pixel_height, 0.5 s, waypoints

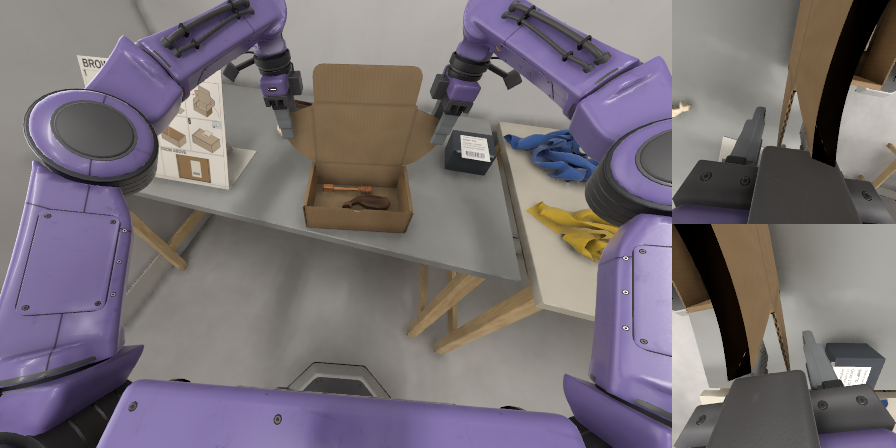R 234 313 505, -8 100 2, 7 -1 100, 44. L -110 315 530, 8 100 1, -7 2 -100, 44. Base. Head 4 53. Camera 499, 0 80 60, 100 0 0

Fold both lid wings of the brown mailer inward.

R432131184500500500500 L292126184500500500500 B500500500
